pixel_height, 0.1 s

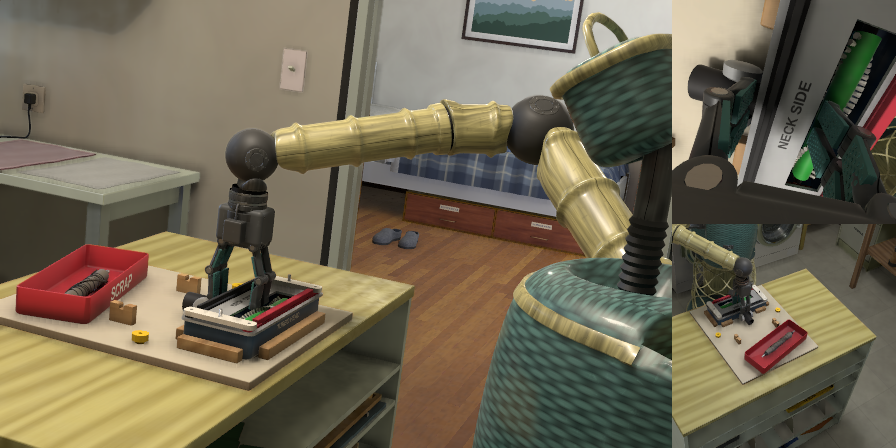R -104 503 1659, 0 100 0, 93 0 -37, 64. Camera 575, 3 22 98, 99 -11 0

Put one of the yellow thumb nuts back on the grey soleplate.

R237289077500500500507
